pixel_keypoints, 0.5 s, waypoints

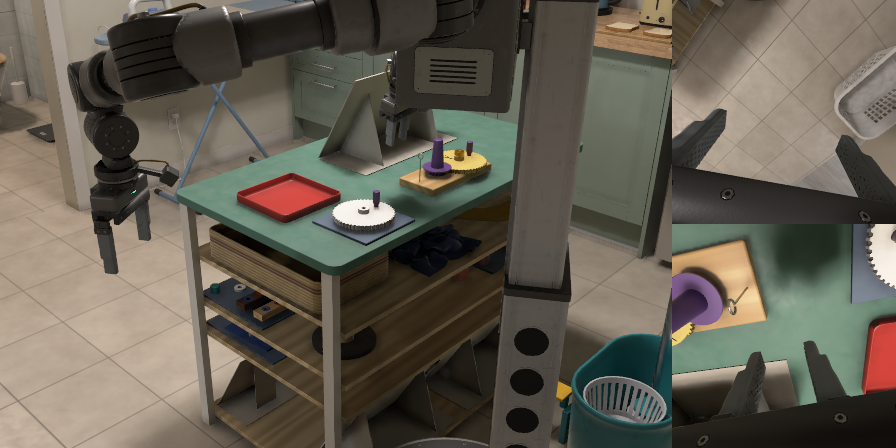R 156 -223 2032, -7 80 59, -68 39 -61, 40. L -348 42 1318, 1 90 44, -23 43 -87, 110. Base. Camera 846, -1 -90 -44

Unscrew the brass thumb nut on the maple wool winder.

R622282563628344549610349557 L283438500 B500500500
